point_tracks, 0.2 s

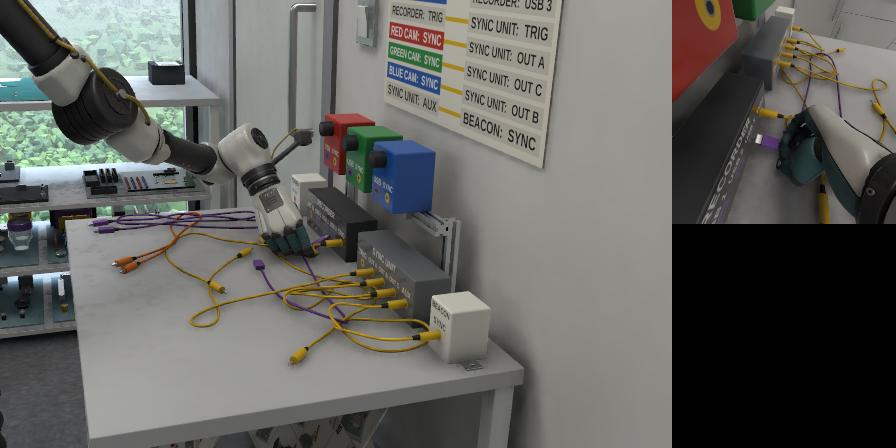R -49 54 1409, 40 80 45, 21 40 -89, 0, tips 16 38 107, 20 53 108, 7 45 63, -10 43 56, -22 42 51. Base. Camera 494, 3 -95 -31
0: (278.3, 198.9, 1.355)
1: (306.6, 250.8, 1.418)
2: (308.5, 255.6, 1.400)
3: (0.016, 0.038, 0.107)
4: (0.020, 0.053, 0.108)
5: (0.007, 0.045, 0.063)
6: (-0.010, 0.043, 0.056)
7: (-0.022, 0.042, 0.051)
base: (0.000, 0.000, 0.000)

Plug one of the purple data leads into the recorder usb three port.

0: (280.3, 199.8, 1.352)
1: (307.3, 250.6, 1.419)
2: (309.4, 255.9, 1.402)
3: (0.019, 0.053, 0.098)
4: (0.021, 0.039, 0.099)
6: (-0.010, 0.043, 0.055)
